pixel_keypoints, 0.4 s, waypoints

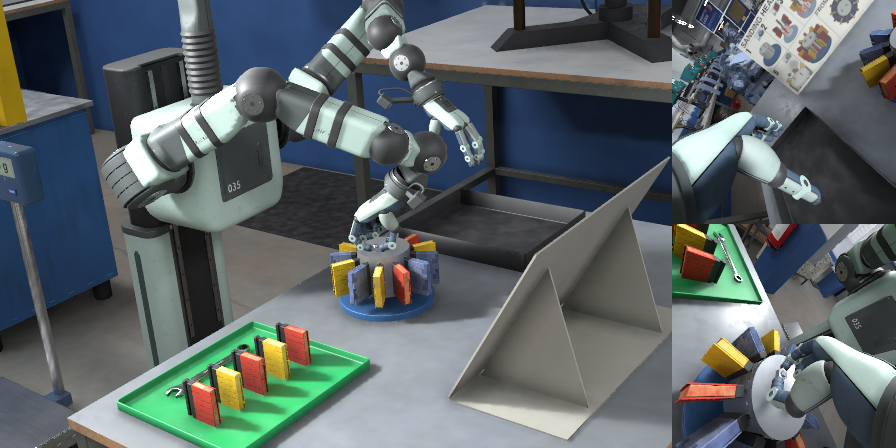R 70 48 1711, 10 92 37, -96 -1 29, 5, tips 15 27 91, 15 51 91, 6 37 55, -9 35 48. L 220 -126 1885, 10 92 38, -76 -17 62, 81, tips 13 10 103, 18 -89 104, 3 -89 105, -11 -90 102. Base. Camera 784, -9 -92 -37

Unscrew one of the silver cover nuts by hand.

R534444499545545493535537505t500494501i500506500m500500500 L610310500591396499636406500
